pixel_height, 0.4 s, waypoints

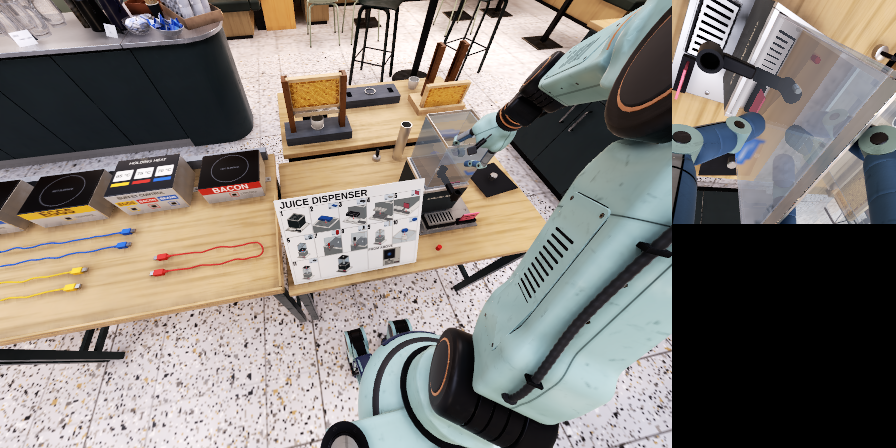R 376 455 503, -6 95 32, -17 -32 93, 33, tips 0 -25 146, 21 12 147, -21 12 147. Base. Camera 739, 0 86 51, 100 0 0

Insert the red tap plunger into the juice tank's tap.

R468148304500500500501t500500500i501501500m500501500 B500500500
